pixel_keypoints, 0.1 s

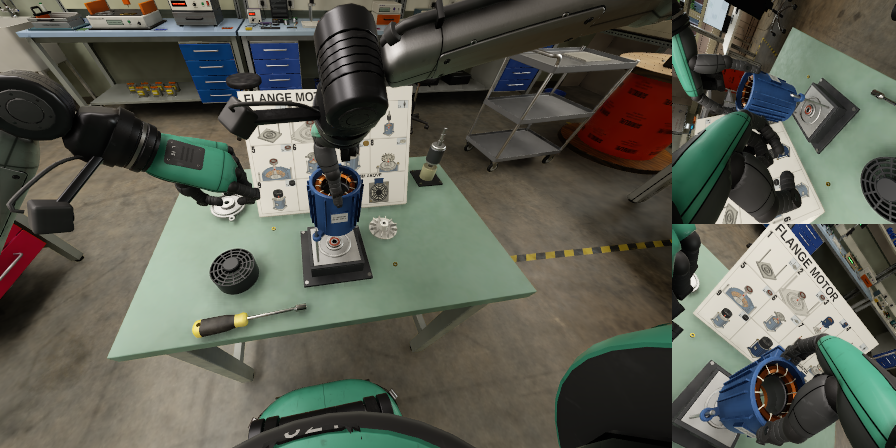R -6 -78 393, 9 60 80, -20 -77 60, 85, tips 15 -3 125, 24 96 126, 7 98 126, -10 43 56, -22 42 51. L -179 -37 390, -4 32 95, -100 4 -6, 12, tips 17 -28 106, 18 -66 108, 7 -44 74, -10 -40 66, -21 -39 60. Base. Head -9 42. Camera 494, 2 -65 -76

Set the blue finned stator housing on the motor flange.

R486351543500472546491421520t501546496i496475501m500476497r500500500l500500500 L359408495387468497406467497t500501501i500499500m500500500l501500499 B500500500
